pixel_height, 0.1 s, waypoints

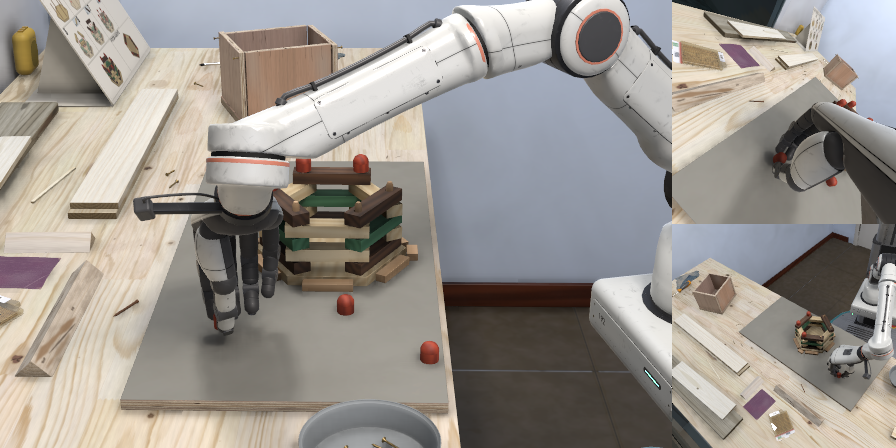R -148 680 1226, 0 100 0, -23 0 97, 15, tips 20 49 176, 30 86 178, 6 84 177, -18 81 173, -39 84 155. Base. Camera 736, 0 42 91, 100 1 0

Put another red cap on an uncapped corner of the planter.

R252247114501500500486t502509498i499492498m500500500r500501500l500501500 B500501500
